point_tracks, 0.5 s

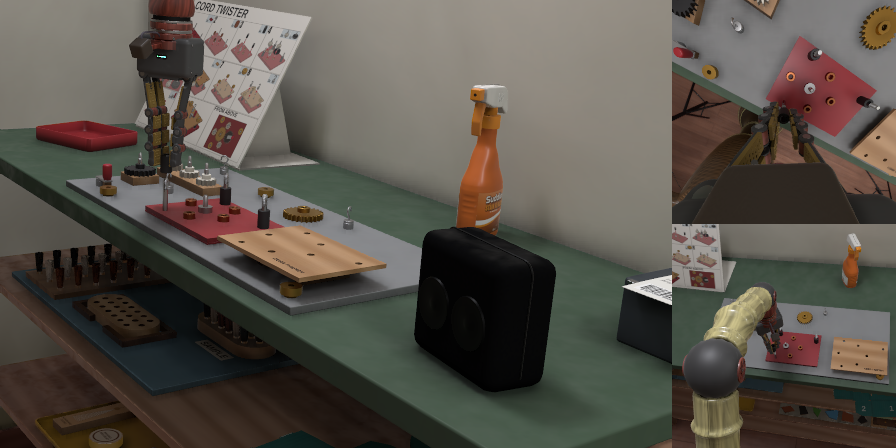R -262 -110 1555, -8 96 25, 93 16 -33, 16. Base. Camera 435, 7 -96 -26
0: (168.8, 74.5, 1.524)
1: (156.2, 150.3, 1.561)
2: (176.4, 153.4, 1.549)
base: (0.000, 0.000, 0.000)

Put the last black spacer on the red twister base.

0: (168.9, 83.0, 1.527)
1: (158.5, 158.9, 1.563)
2: (174.2, 161.4, 1.553)
